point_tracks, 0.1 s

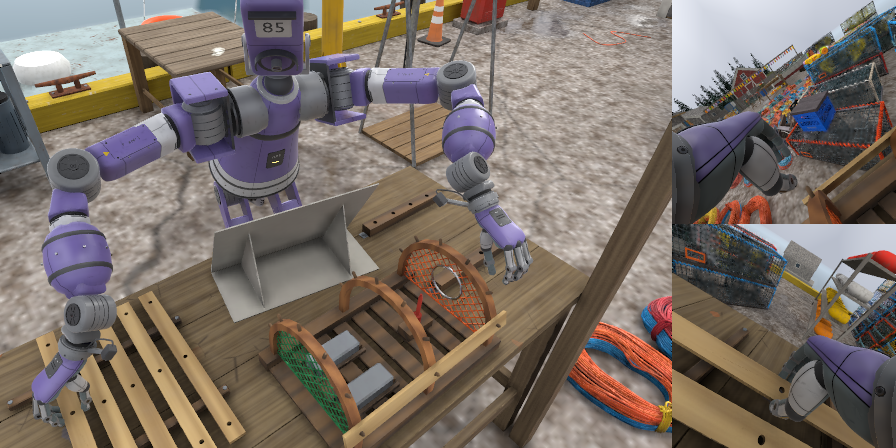R -525 373 964, 4 82 58, -78 39 -49, 31, tips 15 23 125, 20 69 125, 4 69 125, -13 69 122. L 342 103 1015, 13 90 41, -50 -30 81, 28, tips 15 -25 125, 21 -68 126, 4 -68 125, -13 -69 122. Base. Camera 962, 2 -77 -64
0: (47.3, 372.5, 0.895)
1: (83.8, 403.9, 0.977)
2: (56.9, 418.8, 0.952)
3: (0.015, 0.023, 0.125)
4: (0.020, 0.069, 0.125)
5: (0.004, 0.069, 0.125)
6: (-0.013, 0.069, 0.122)
10: (499.8, 220.2, 0.966)
11: (490.4, 268.1, 1.034)
12: (508.1, 276.8, 0.995)
13: (0.015, -0.025, 0.125)
14: (0.021, -0.068, 0.126)
15: (0.004, -0.068, 0.125)
16: (-0.013, -0.069, 0.122)
base: (0.000, 0.000, 0.000)

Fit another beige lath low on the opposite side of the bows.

0: (41.5, 362.0, 0.872)
1: (76.3, 396.0, 0.952)
2: (56.8, 407.4, 0.933)
3: (0.016, 0.040, 0.121)
4: (0.021, 0.058, 0.123)
5: (0.004, 0.065, 0.124)
6: (-0.012, 0.067, 0.121)
10: (489.0, 214.3, 0.956)
11: (483.1, 263.9, 1.021)
12: (500.8, 271.7, 0.981)
16: (-0.013, -0.068, 0.122)
